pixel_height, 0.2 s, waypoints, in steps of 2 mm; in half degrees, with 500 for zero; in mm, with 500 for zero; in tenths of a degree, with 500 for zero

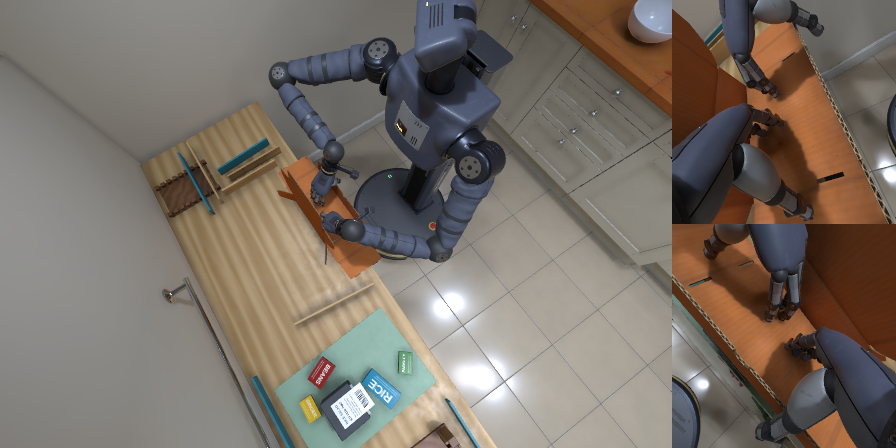R -82 1165 514, 13 98 17, -62 21 -76, 96, tips 16 -9 123, 21 106 124, 4 105 125, -13 106 122, -28 104 102. L -52 1177 372, 2 100 -5, 69 -5 -72, 96, tips 15 12 123, 21 -105 124, 3 -119 122, -12 -106 122, -28 -103 103. Base. Camera 1995, -5 95 31, 100 5 0

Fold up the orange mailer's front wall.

R328193410503500498500t498502500m500514498r500499500l500500500 L337228406496500493500t501500500i500499500m502520505r500500500l500499499 B500500500
